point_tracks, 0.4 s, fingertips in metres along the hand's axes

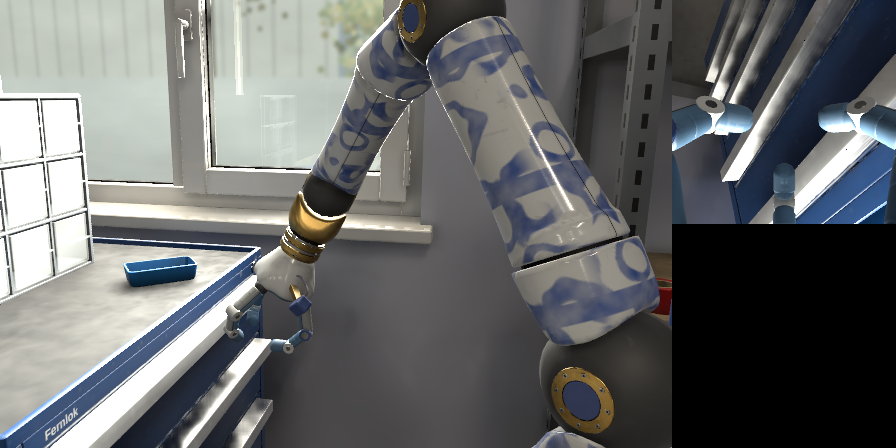R -121 167 882, -45 85 28, -87 -49 8, 54, tips 0 -33 135, 30 18 136, -32 19 136. Camera 440, 1 -98 -21
0: (288.2, 268.6, 0.849)
1: (275.2, 348.1, 0.879)
2: (232.5, 323.2, 0.885)
3 thumb: (0.000, -0.033, 0.135)
4 index: (0.030, 0.018, 0.136)
5 middle: (-0.032, 0.019, 0.136)

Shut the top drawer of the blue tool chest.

0: (318.7, 213.9, 0.824)
1: (309.1, 300.6, 0.853)
2: (255.5, 270.1, 0.861)
3 thumb: (0.000, -0.042, 0.144)
4 index: (0.037, 0.022, 0.146)
5 middle: (-0.038, 0.022, 0.146)
